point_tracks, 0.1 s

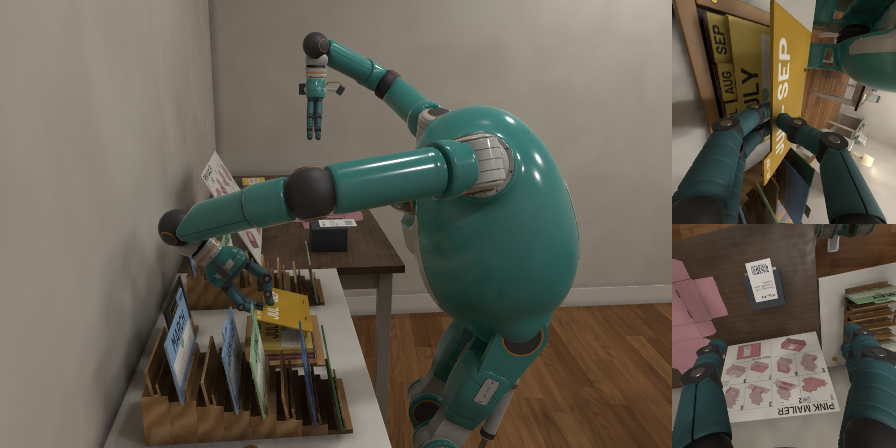R -59 -266 1650, -1 96 28, -2 28 -96, 126, tips 0 -75 146, 12 74 147, -12 74 147. L -136 156 1172, 72 64 27, 68 -72 -13, 0, tips 0 -1 142, 12 -14 149, -12 -14 149. Base. Camera 576, 1 -96 -28
0: (314.7, 87.1, 1.616)
1: (315.9, 126.9, 1.720)
2: (312.9, 133.5, 1.580)
3: (0.000, -0.075, 0.146)
4: (0.012, 0.074, 0.147)
5: (-0.012, 0.074, 0.147)
10: (222.4, 263.3, 1.140)
11: (271.3, 296.4, 1.171)
12: (264.7, 303.3, 1.173)
13: (0.000, -0.001, 0.142)
14: (0.012, -0.014, 0.149)
15: (-0.012, -0.014, 0.149)
base: (0.000, 0.000, 0.000)

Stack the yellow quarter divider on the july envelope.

0: (314.6, 87.1, 1.616)
1: (315.9, 127.0, 1.720)
2: (312.9, 133.6, 1.580)
10: (222.6, 266.6, 1.142)
11: (271.4, 299.5, 1.173)
12: (264.8, 306.4, 1.175)
13: (0.000, -0.008, 0.139)
14: (0.012, 0.001, 0.143)
15: (-0.012, 0.001, 0.143)
